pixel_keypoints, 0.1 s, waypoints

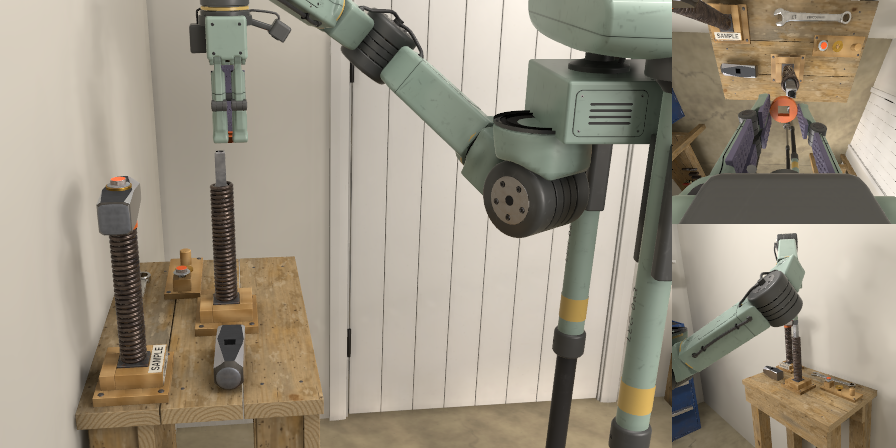R -145 -134 1103, 0 95 33, -15 -32 94, 34. Base. Camera 536, 0 -94 -33

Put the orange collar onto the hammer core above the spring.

R385227510389361525388357496 B500500500
